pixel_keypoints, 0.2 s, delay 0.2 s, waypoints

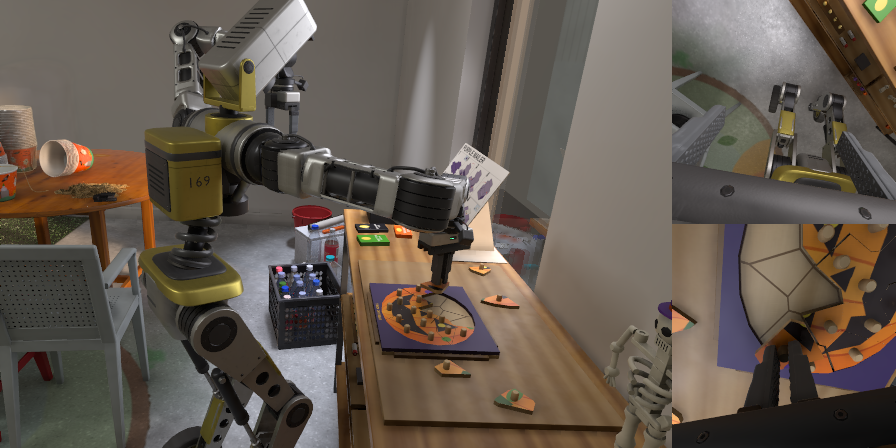R 233 122 1084, -6 94 35, -89 11 -44, 11. L -155 -254 1365, -6 94 34, 61 31 -73, 110. Base. Camera 549, 6 -94 -34

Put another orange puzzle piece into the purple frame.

R608520508604592505597594509 L445300500 B500500500
